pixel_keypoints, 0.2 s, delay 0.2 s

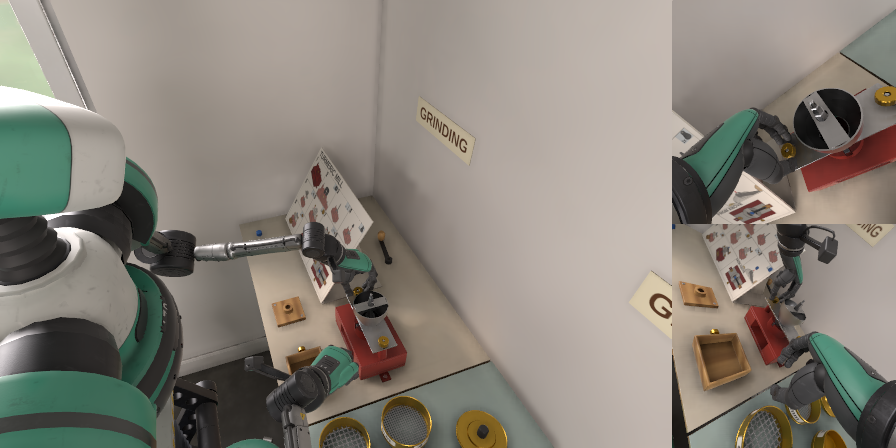R -6 320 818, 12 66 74, 50 -68 54, 35, tips 15 22 124, 23 72 125, 7 72 125, -10 41 66, -21 39 60. L 56 168 1021, 2 77 64, -93 25 -28, 28, tips 17 -26 124, 24 -69 125, 6 -70 125, -10 -40 65, -21 -39 58. Base. Camera 906, -2 -77 -64

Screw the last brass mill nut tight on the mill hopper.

R488693501489749499504710503t500499500i500501500m500501500r500500500l500500500 L522546502511601500530591502t498503500i499499501m500500500r500500501l500501501 B500500499
